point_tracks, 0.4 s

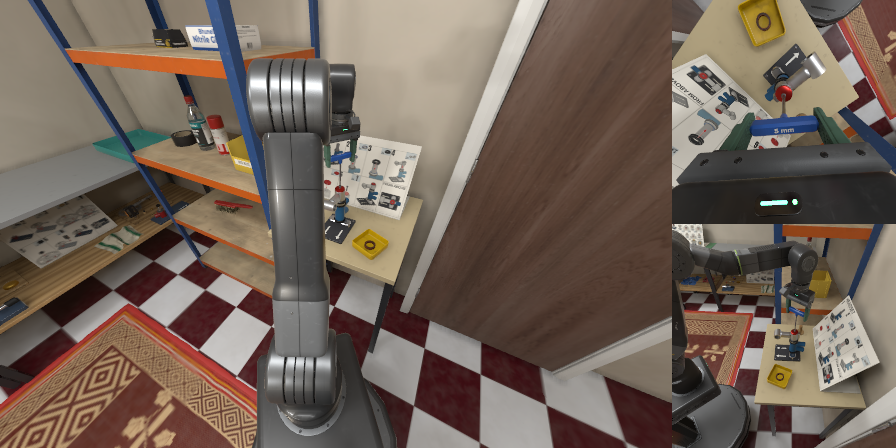R 14 -210 740, -1 74 67, -89 31 -35, 79. Base. Camera 624, 0 -74 -67
0: (340.1, 121.4, 0.659)
1: (352.2, 156.4, 0.757)
2: (325.8, 162.6, 0.722)
base: (0.000, 0.000, 0.000)

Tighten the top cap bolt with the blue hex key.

0: (340.1, 120.0, 0.657)
1: (352.3, 156.5, 0.747)
2: (326.5, 160.2, 0.728)
